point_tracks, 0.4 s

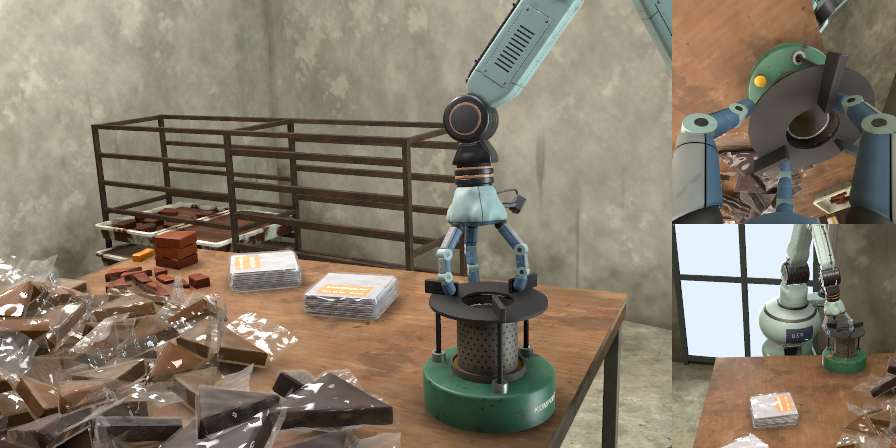R 224 89 1239, 6 100 5, 2 5 -100, 96, tips 0 -46 148, 53 32 146, -52 32 147. Base. Camera 575, -5 -97 -24
0: (474.7, 203.5, 1.233)
1: (471.5, 275.9, 1.297)
2: (486.7, 285.0, 1.181)
3: (0.000, -0.046, 0.148)
4: (0.053, 0.032, 0.146)
5: (-0.052, 0.032, 0.147)
base: (0.000, 0.000, 0.000)

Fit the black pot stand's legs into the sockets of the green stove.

0: (475.7, 183.3, 1.226)
1: (469.7, 256.0, 1.313)
2: (491.5, 265.7, 1.151)
3: (0.000, -0.083, 0.145)
4: (0.071, 0.041, 0.146)
5: (-0.070, 0.041, 0.147)
